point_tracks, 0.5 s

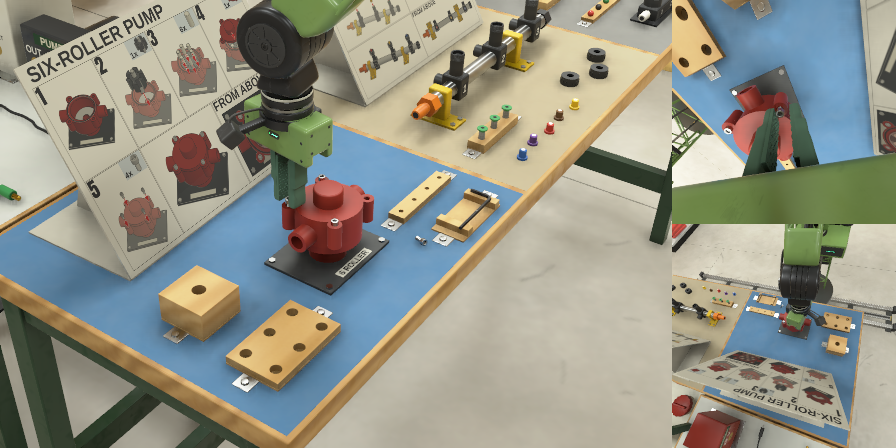R -60 -27 1241, -1 81 59, -73 -41 55, 16. Camera 795, 1 -81 -59
0: (287.0, 121.8, 1.171)
1: (298.7, 207.5, 1.231)
2: (279.3, 196.5, 1.251)

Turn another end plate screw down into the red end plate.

0: (292.4, 123.5, 1.169)
1: (303.4, 209.0, 1.230)
2: (284.7, 198.3, 1.249)
